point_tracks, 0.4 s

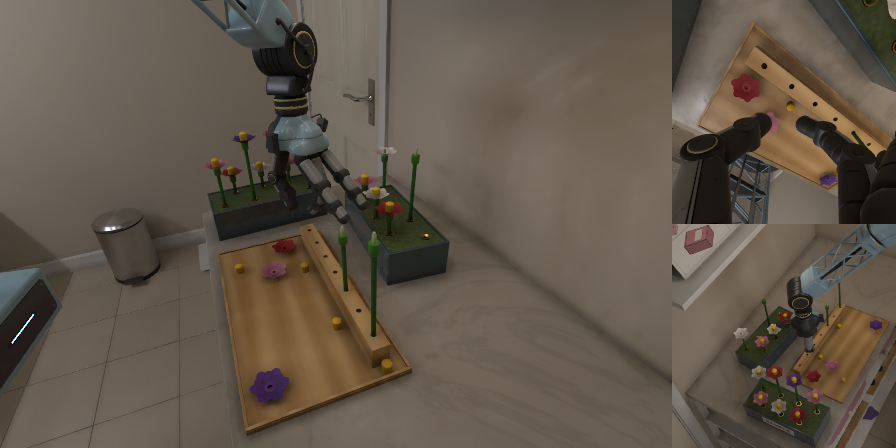R -69 -43 725, 6 89 46, 82 22 -53, 27, tips 0 -27 176, 30 125 157, 0 24 178, -30 123 159. Camera 479, -5 -86 -51
0: (294.4, 143.1, 0.670)
1: (292.0, 199.7, 0.737)
2: (310.0, 204.2, 0.712)
3: (0.000, -0.027, 0.176)
4: (0.030, 0.125, 0.157)
5: (0.000, 0.024, 0.178)
6: (-0.030, 0.123, 0.159)

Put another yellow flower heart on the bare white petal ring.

0: (285.2, 159.9, 0.670)
1: (288.6, 212.2, 0.747)
2: (301.0, 220.0, 0.713)
3: (0.000, -0.026, 0.175)
4: (0.030, 0.124, 0.157)
6: (-0.030, 0.125, 0.156)
